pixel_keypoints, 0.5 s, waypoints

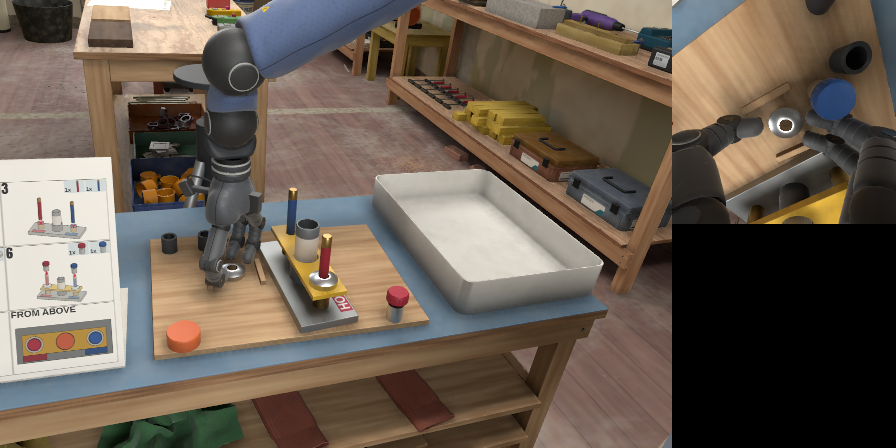R -179 76 958, -9 86 49, 27 -46 85, 48, tips 0 -36 158, 15 35 160, -15 34 161. Camera 582, 9 -86 -50

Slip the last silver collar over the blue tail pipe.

R396479505389582511401559497t500509500i500491499m500491499
